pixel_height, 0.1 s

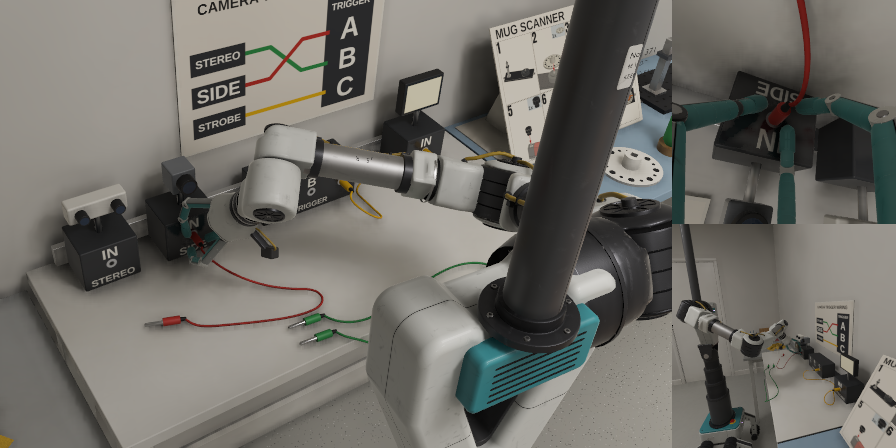R -181 947 1068, -47 75 46, -82 -19 -53, 27, tips 0 -24 199, 16 11 198, -12 11 197. Camera 995, 4 64 77, 100 -7 0

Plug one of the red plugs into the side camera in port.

R201241065499497496510t500501500i503500501m483503504
